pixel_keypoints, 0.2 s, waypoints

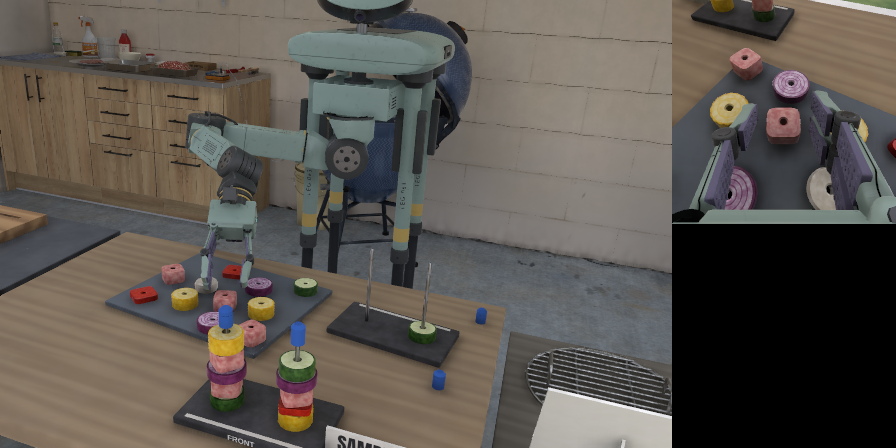R -193 91 1038, -1 82 -57, -100 -4 -4, 51. Base. Camera 526, 5 -93 -35

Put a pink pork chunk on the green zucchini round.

R397506500410592500369589500 B500500500
